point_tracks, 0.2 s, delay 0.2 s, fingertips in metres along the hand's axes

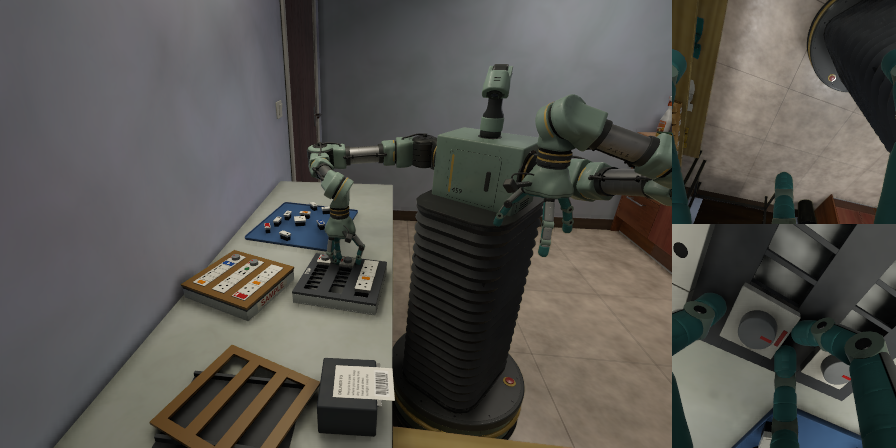R 16 111 1174, 3 91 41, -97 -7 24, 40, tips 0 -55 147, 12 9 146, -12 8 146. L 433 17 800, 1 90 43, -70 -30 65, 142, tips 0 82 147, 71 -41 147, -71 -41 147. Base. Camera 658, -1 -90 -43
0: (339.0, 223.6, 1.125)
1: (349.4, 258.8, 1.167)
2: (331.0, 257.1, 1.182)
3 thumb: (0.000, -0.055, 0.147)
4 index: (0.012, 0.009, 0.146)
5 middle: (-0.012, 0.008, 0.146)
10: (547.6, 178.1, 0.748)
11: (497.9, 220.0, 0.853)
12: (576.7, 243.5, 0.747)
13 thumb: (0.000, 0.082, 0.147)
14 index: (0.071, -0.041, 0.147)
15 middle: (-0.071, -0.041, 0.147)
base: (0.000, 0.000, 0.000)

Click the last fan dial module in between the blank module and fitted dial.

0: (338.3, 220.7, 1.122)
1: (348.9, 256.2, 1.163)
2: (330.2, 254.4, 1.178)
3 thumb: (0.000, -0.058, 0.147)
4 index: (0.011, 0.008, 0.146)
5 middle: (-0.012, 0.008, 0.147)
10: (547.6, 178.1, 0.748)
11: (497.9, 220.0, 0.853)
12: (576.6, 243.5, 0.747)
